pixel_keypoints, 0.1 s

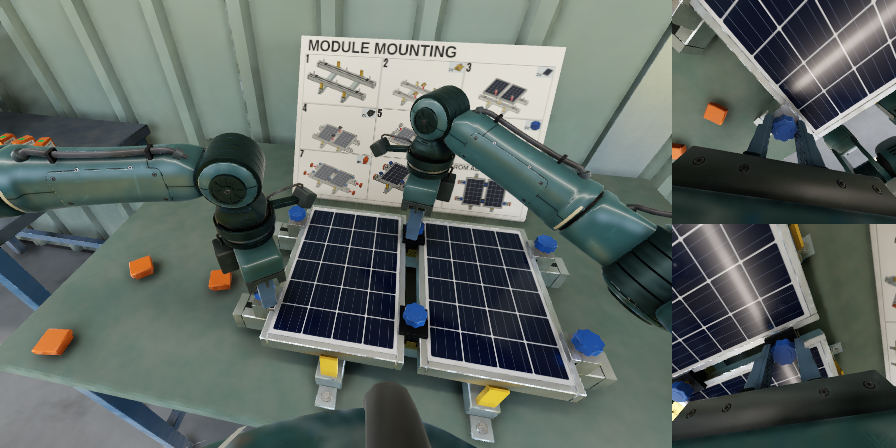R 143 3 562, 1 74 68, 37 -63 68, 30. L -107 97 463, 0 73 68, 45 61 -65, 31. Base. Head 8 43. Camera 508, 0 -73 -68

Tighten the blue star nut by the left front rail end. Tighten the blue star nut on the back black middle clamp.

R588416495574506516578496479 L413509498429603519427587479
